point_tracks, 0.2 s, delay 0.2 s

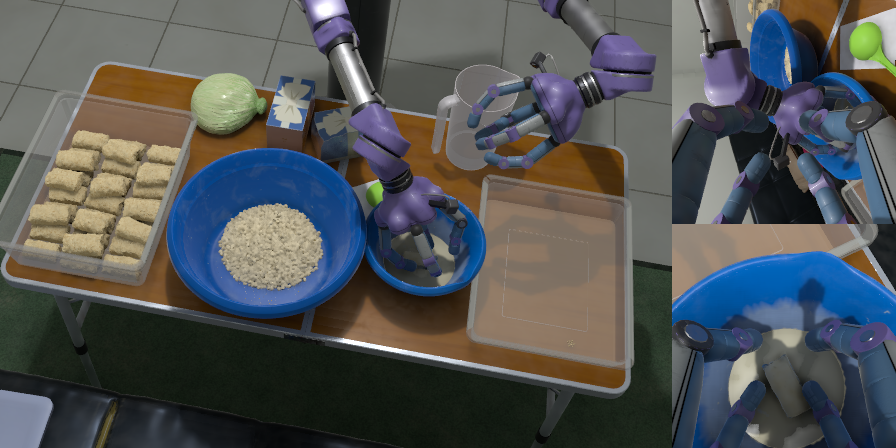R 186 61 1630, 39 74 54, -92 36 17, 66, tips 0 -43 179, 42 0 179, 0 43 179, -43 0 179. L 269 -154 1512, -88 41 25, 13 -29 95, 50, tips 0 35 179, 35 0 178, 0 -35 178, -35 0 178. Camera 1440, 4 -55 -83
0: (409.2, 207.7, 1.565)
1: (451.1, 246.3, 1.623)
2: (409.7, 262.0, 1.637)
3: (0.000, -0.043, 0.179)
4: (0.042, 0.000, 0.179)
5: (0.000, 0.043, 0.179)
6: (-0.043, 0.000, 0.179)
10: (546.5, 108.3, 1.482)
11: (483.4, 134.1, 1.545)
12: (484.7, 141.5, 1.479)
13: (0.000, 0.035, 0.179)
14: (0.035, 0.000, 0.178)
15: (0.000, -0.035, 0.178)
16: (-0.035, 0.000, 0.178)

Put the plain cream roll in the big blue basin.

0: (412.4, 218.2, 1.576)
1: (454.3, 253.2, 1.639)
2: (414.1, 271.4, 1.649)
4: (0.043, 0.000, 0.179)
10: (547.0, 108.3, 1.482)
11: (483.8, 134.1, 1.545)
12: (485.2, 141.6, 1.478)
14: (0.035, 0.000, 0.179)
15: (0.000, -0.035, 0.179)
16: (-0.035, 0.000, 0.179)
